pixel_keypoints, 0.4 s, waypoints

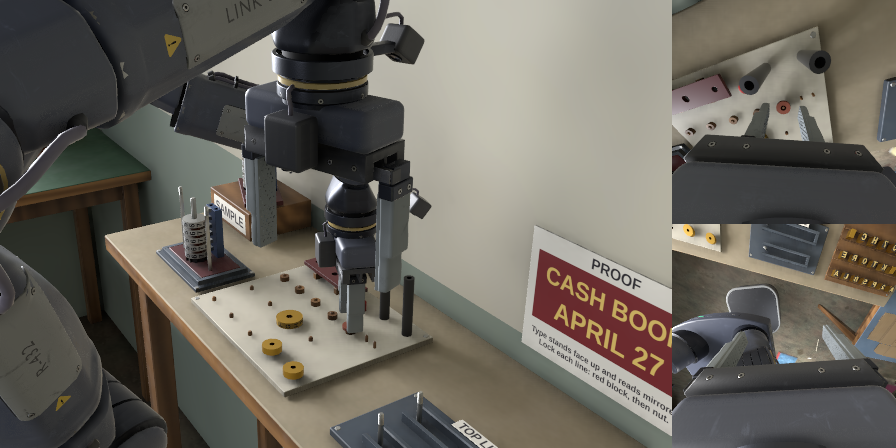R -10 19 615, -1 91 41, 78 25 -56, 110. L 20 117 1061, -1 91 41, 18 40 -90, 41. Camera 567, 0 -91 -41

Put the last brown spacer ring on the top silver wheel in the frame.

R486307500424504500556574500 L514509502519651502509616502
